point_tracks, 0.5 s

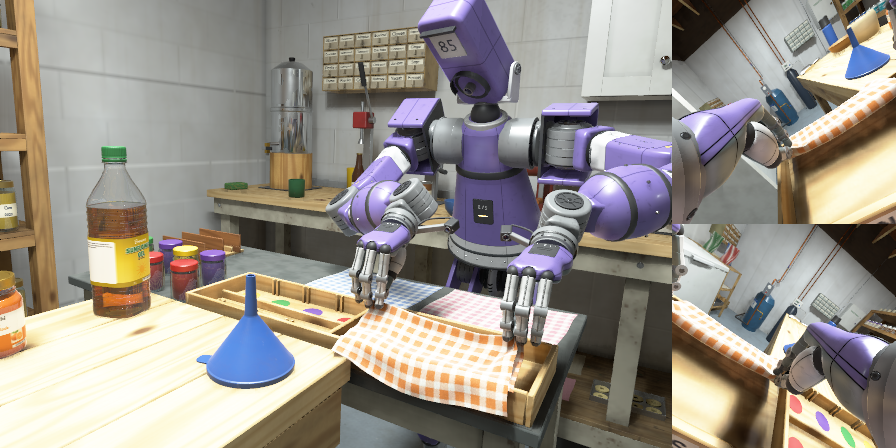R 62 119 751, -23 96 -18, -46 -27 -85, 0, tips 15 37 124, 23 48 125, 5 47 126, -13 47 122. L 239 146 638, -26 95 -16, 51 28 81, 0, tips 16 -43 122, 21 -57 125, 4 -53 124, -12 -51 121. Base. Camera 333, 3 -98 -18
0: (390.9, 225.9, 0.773)
1: (377.0, 299.8, 0.759)
2: (372.0, 298.1, 0.742)
3: (0.015, 0.037, 0.124)
4: (0.023, 0.048, 0.125)
5: (0.005, 0.047, 0.126)
6: (-0.013, 0.047, 0.122)
10: (531.4, 245.8, 0.657)
11: (515.6, 332.7, 0.646)
12: (512.5, 331.3, 0.630)
13: (0.016, -0.043, 0.122)
14: (0.021, -0.057, 0.125)
15: (0.004, -0.053, 0.124)
16: (-0.012, -0.051, 0.121)
base: (0.000, 0.000, 0.000)

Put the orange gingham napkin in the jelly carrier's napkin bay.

0: (400.4, 234.3, 0.807)
1: (387.3, 305.1, 0.794)
2: (382.8, 303.5, 0.777)
3: (0.017, 0.051, 0.119)
4: (0.020, 0.038, 0.121)
5: (0.004, 0.042, 0.123)
6: (-0.013, 0.046, 0.122)
10: (535.5, 254.4, 0.692)
11: (520.6, 337.1, 0.681)
12: (517.7, 335.8, 0.665)
13: (0.017, -0.052, 0.119)
14: (0.021, -0.049, 0.122)
15: (0.005, -0.050, 0.123)
